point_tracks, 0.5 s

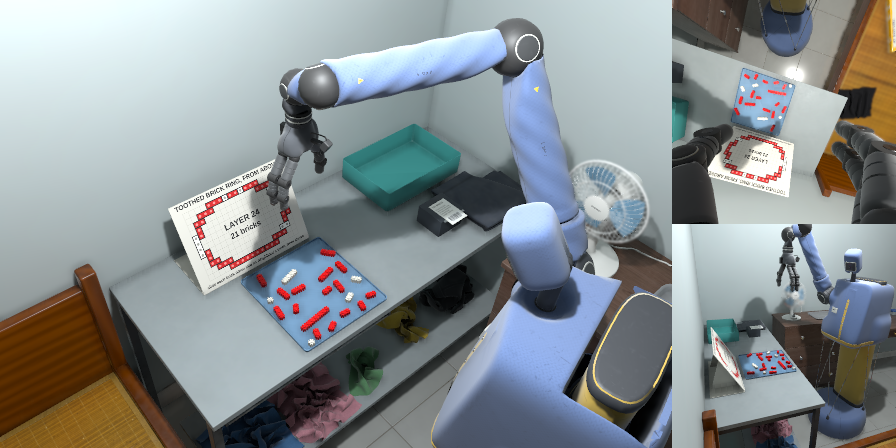R -87 -99 1497, -3 72 69, -58 55 -60, 134, tips 0 -79 177, 15 77 178, -15 77 178. Base. Camera 2320, 3 -72 -69
0: (298.0, 141.1, 1.414)
1: (317.9, 165.8, 1.543)
2: (278.3, 198.6, 1.451)
3: (0.000, -0.079, 0.177)
4: (0.015, 0.077, 0.178)
5: (-0.015, 0.077, 0.178)
base: (0.000, 0.000, 0.000)

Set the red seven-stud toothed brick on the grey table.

0: (306.9, 179.8, 1.530)
1: (319.5, 202.9, 1.650)
2: (292.8, 229.1, 1.574)
3: (0.000, -0.066, 0.177)
4: (0.015, 0.056, 0.178)
5: (-0.015, 0.056, 0.178)
